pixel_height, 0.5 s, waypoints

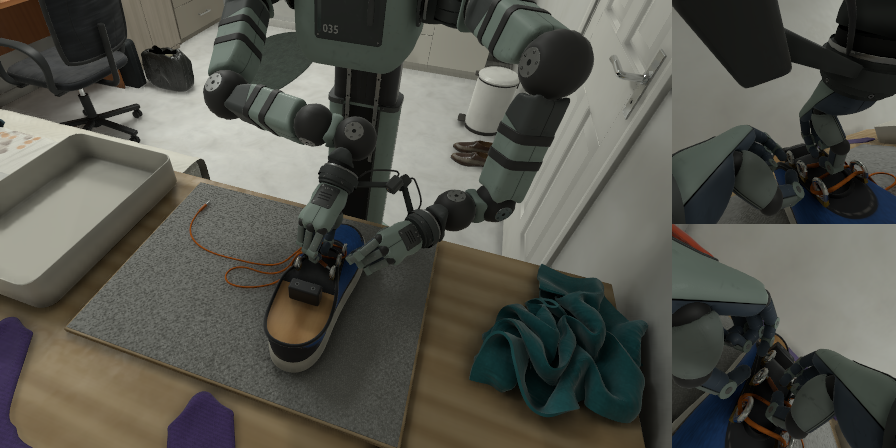R -12 484 406, -13 95 -28, -45 -31 -84, 3, tips 15 28 91, 16 50 92, 5 37 61, -8 34 54. L 35 475 394, -83 55 -11, 28 58 77, 7, tips 14 -25 91, 15 -53 91, 6 -36 62, -8 -34 55. Base. Camera 582, 2 71 71, 100 -3 0

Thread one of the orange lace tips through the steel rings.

R320258097502535494503t500498500i500503500m500500501r500500500 L347259107500500500501t500500500i501500501m500500499r500499500 B500501500
